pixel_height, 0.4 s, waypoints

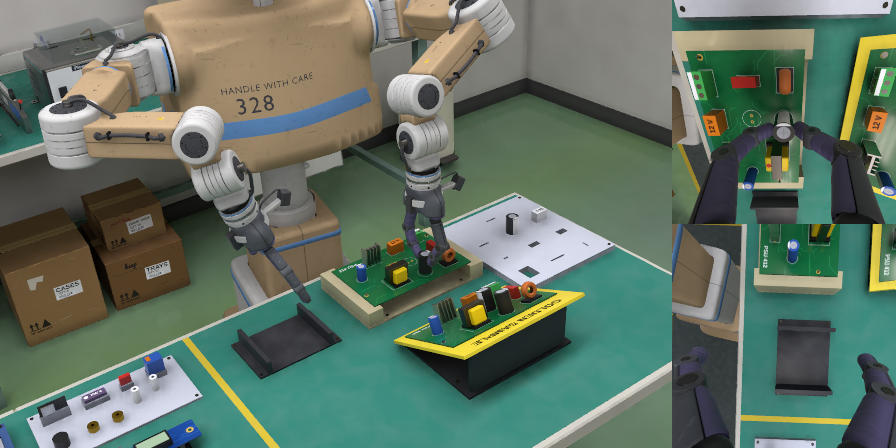R -164 786 1170, 27 94 19, 54 2 -84, 126, tips 0 -91 135, 0 90 136. L 92 824 1258, -1 100 0, 57 1 -82, 19, tips 0 18 145, 0 -18 146. Base. Camera 898, -4 51 86, 100 8 0

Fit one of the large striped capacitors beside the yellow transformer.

R278274112500500500500t500500499i500501500 L424256069500500500485t500485493i500523490 B500500500
